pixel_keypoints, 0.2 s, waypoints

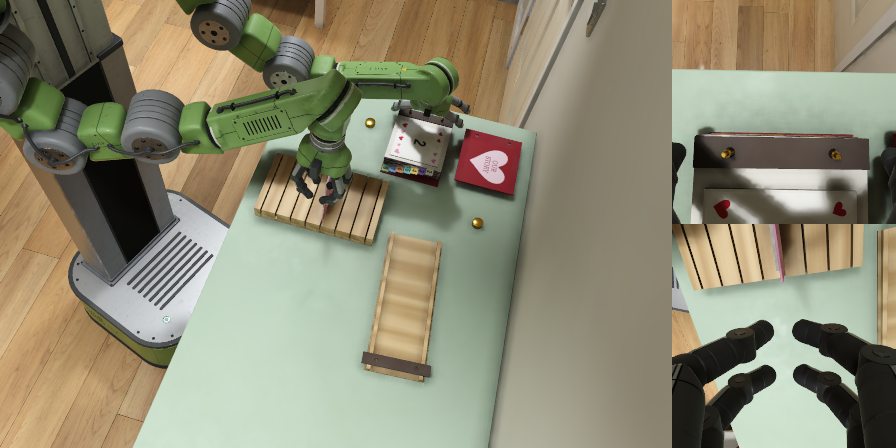R -30 -67 1210, -10 50 86, 92 37 -12, 12, tips 19 -14 147, 18 14 147, -18 14 146, -18 -14 146. L 226 -279 1550, 9 5 99, 96 27 -10, 126, tips 19 88 138, 18 -88 138, -18 -81 141, -18 82 141. Base. Camera 1219, 6 -52 -85

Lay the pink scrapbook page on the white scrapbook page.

R495363509483418508495426508i500500500m500500500r500500500 L595305490619333491563313490t500498501i500502501m500495498r500504498 B500500500
